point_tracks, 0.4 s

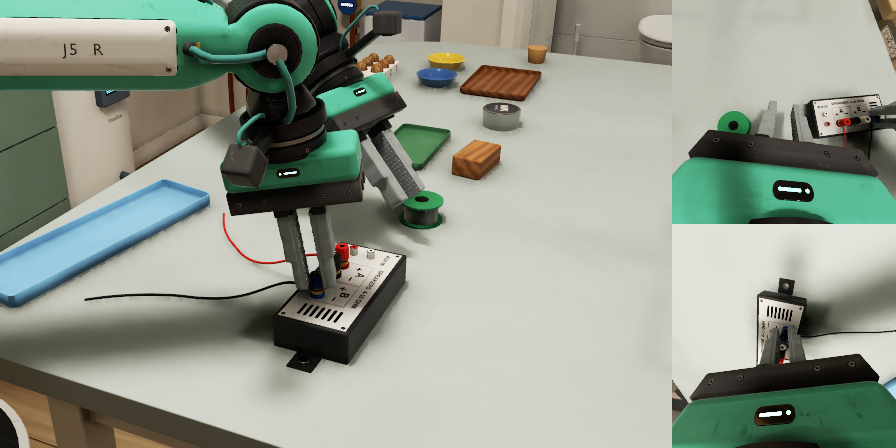R -19 42 708, 16 88 44, -98 11 15, 13. L 69 -36 831, 55 84 -7, -63 35 -70, 22. Camera 421, 0 -89 -46
0: (288.1, 145.1, 0.655)
1: (331.7, 268.9, 0.706)
2: (295.6, 272.4, 0.711)
10: (338.6, 92.9, 0.840)
11: (390.1, 194.7, 0.817)
12: (413.0, 181.8, 0.846)

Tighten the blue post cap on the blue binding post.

0: (283.6, 144.9, 0.657)
1: (318.6, 275.1, 0.700)
2: (300.8, 265.2, 0.721)
10: (338.5, 92.7, 0.840)
11: (390.0, 194.5, 0.817)
12: (412.9, 181.6, 0.846)
